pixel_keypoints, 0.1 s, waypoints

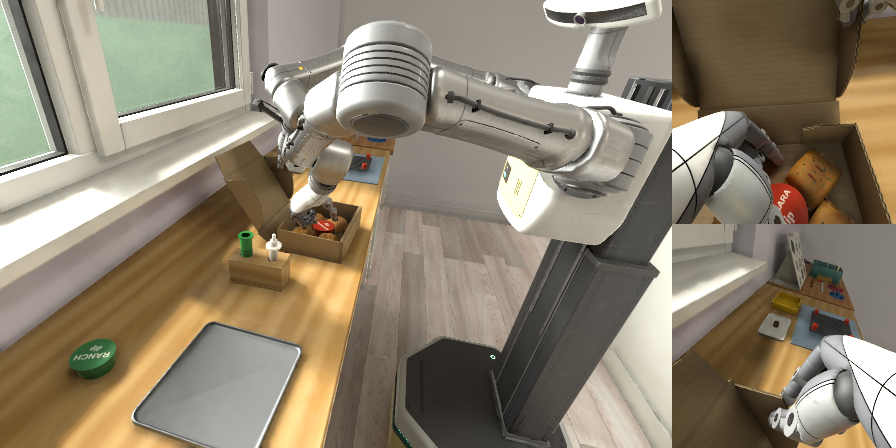R -150 -165 948, -39 75 54, 28 -46 84, 0, tips 18 46 134, 18 59 135, 7 48 68, -11 46 60. L -50 -10 905, 30 55 78, 95 -27 -17, 52, tips 11 -4 134, 16 -98 136, 6 -47 81, -11 -43 71. Base. Camera 468, 7 -87 -48

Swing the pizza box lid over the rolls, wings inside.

R459353501443414497447409505t503521491i503479491m500499500r500499502 L463454504495490502467502504t500499500i499489498m500500499r500499499 B500500500
